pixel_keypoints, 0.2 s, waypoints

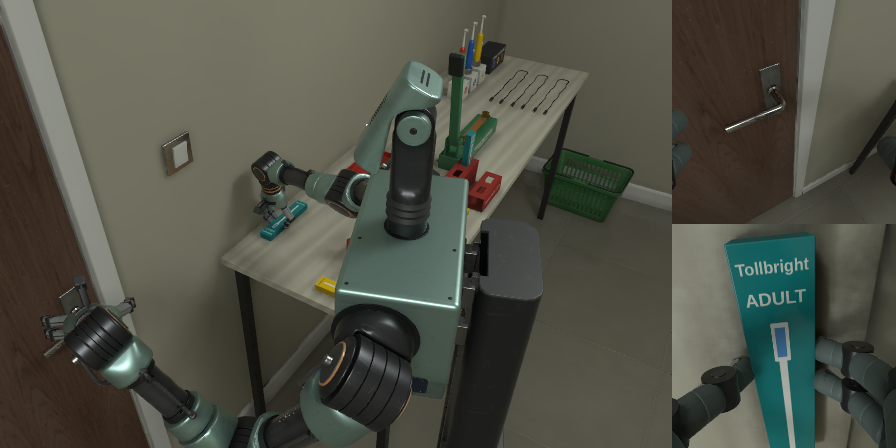R -176 -9 1821, 7 64 76, -83 -39 40, 35, tips 0 -26 146, 12 25 147, -12 26 147. L -445 162 1058, -44 -1 90, 88 -24 42, 122, tips 0 70 145, 12 -69 147, -12 -69 147. Base. Camera 1130, 0 -79 -61

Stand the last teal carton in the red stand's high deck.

R437442474448486477437479474t500511497i500491498m500491498 L259648501295614502210651499t500501500i500501500m500499500 B500500500
